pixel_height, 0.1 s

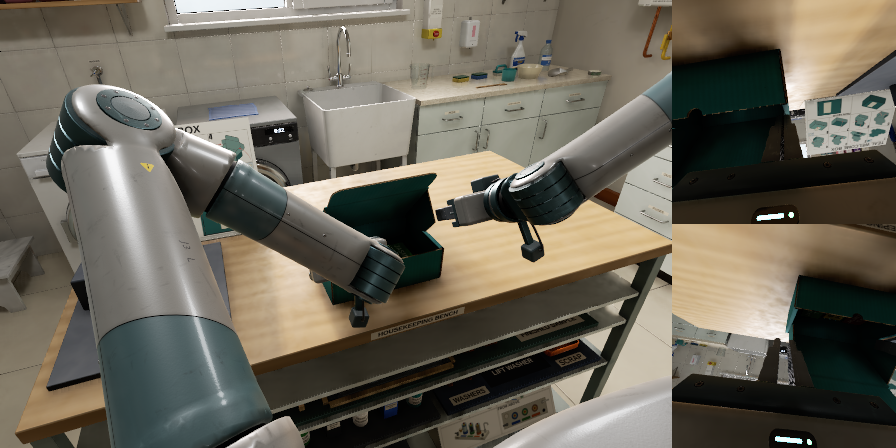R 203 387 677, -26 55 79, -95 2 -33, 14. L -38 439 647, -28 42 86, -95 0 -31, 2. Base. Camera 539, -2 51 86, 100 5 0

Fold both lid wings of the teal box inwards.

R463193186494470477500 L327247099500500500498 B500500500
